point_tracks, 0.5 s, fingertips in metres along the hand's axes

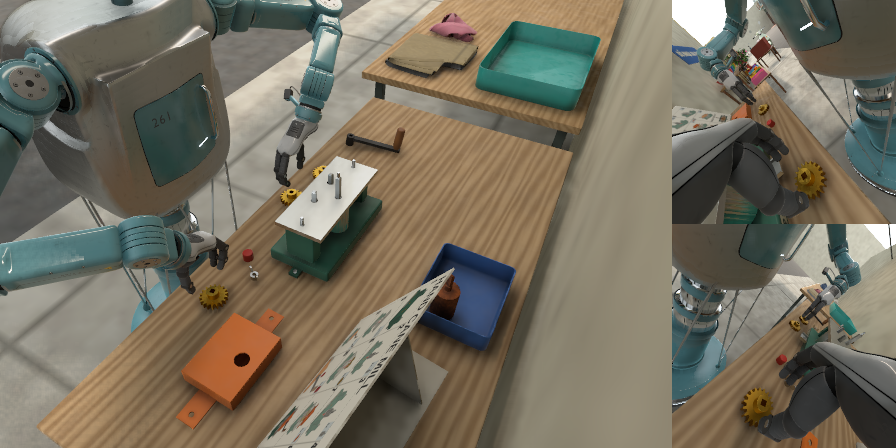R -261 100 926, -1 72 69, 47 -61 64, 58, tips 16 10 124, 21 83 125, 4 83 125. L -110 -129 1169, -1 72 69, 48 -60 64, 58, tips 15 -11 124, 21 -83 125, 4 -83 125. Base. Camera 797, 1 -72 -69
0: (190.5, 230.7, 0.843)
1: (189.5, 287.7, 0.901)
2: (215.4, 260.8, 0.951)
3 thumb: (0.016, 0.010, 0.124)
4 index: (0.021, 0.083, 0.125)
5 middle: (0.004, 0.083, 0.125)
10: (288.2, 130.1, 1.085)
11: (299.1, 163.2, 1.193)
12: (282.3, 179.9, 1.144)
13 thumb: (0.015, -0.011, 0.124)
14 index: (0.021, -0.083, 0.125)
15 middle: (0.004, -0.083, 0.125)
base: (0.000, 0.000, 0.000)

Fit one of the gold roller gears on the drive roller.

0: (191.8, 236.4, 0.854)
1: (190.7, 292.4, 0.912)
2: (216.4, 265.6, 0.962)
3 thumb: (0.015, 0.010, 0.124)
4 index: (0.022, 0.083, 0.125)
5 middle: (0.004, 0.084, 0.125)
10: (288.4, 135.2, 1.096)
11: (299.3, 167.6, 1.204)
12: (282.6, 184.4, 1.154)
14 index: (0.021, -0.084, 0.125)
15 middle: (0.004, -0.084, 0.125)
